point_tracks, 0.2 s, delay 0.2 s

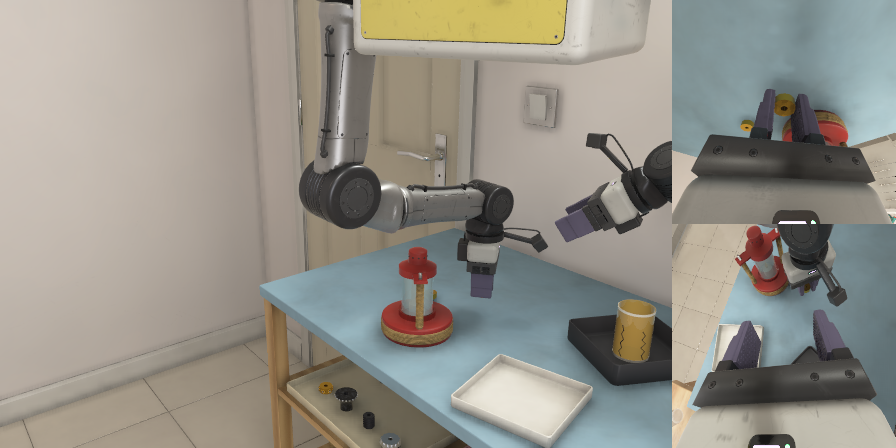R 389 -4 1063, -69 42 59, 51 -30 80, 66. L 281 122 1245, 3 94 33, -30 33 -90, 23. Base. Camera 598, -3 -94 -33
0: (642.4, 187.8, 0.992)
1: (565.8, 228.8, 1.028)
2: (577.3, 213.3, 1.098)
10: (484.1, 227.9, 1.205)
11: (480.0, 291.2, 1.225)
12: (482.2, 281.9, 1.264)
base: (0.000, 0.000, 0.000)

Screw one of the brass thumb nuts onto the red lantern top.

0: (642.5, 188.0, 0.992)
1: (565.9, 229.0, 1.029)
2: (577.4, 213.5, 1.098)
10: (486.2, 175.3, 1.169)
11: (483.2, 240.8, 1.193)
12: (482.2, 234.1, 1.226)
